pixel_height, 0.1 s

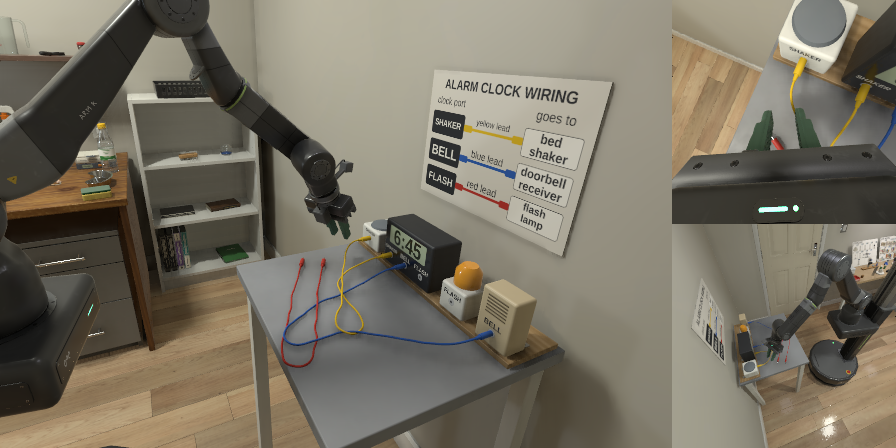R 21 409 890, 28 88 38, 81 -1 -59, 28. Base. Camera 489, 1 40 92, 100 -2 0

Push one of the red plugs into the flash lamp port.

R331236074501469501500 B500500500
